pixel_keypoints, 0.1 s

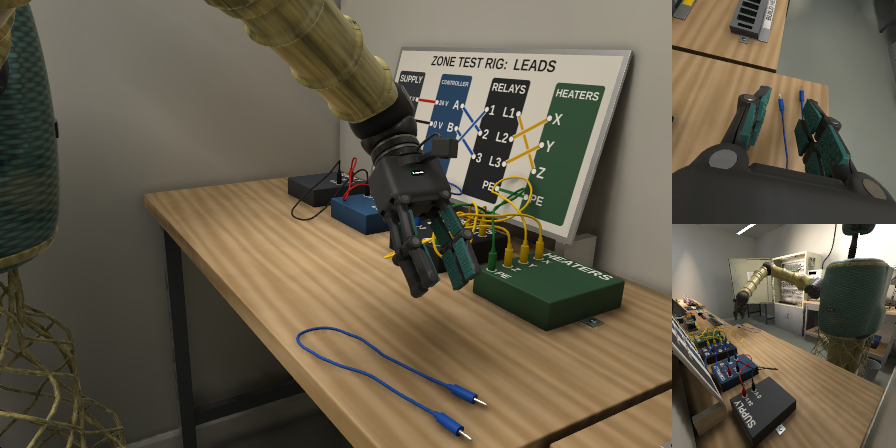R 122 55 664, 28 87 -40, -91 12 -39, 44. Base. Camera 1230, 0 -95 -30

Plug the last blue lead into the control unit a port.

R563478462632600469595619455 B500500500
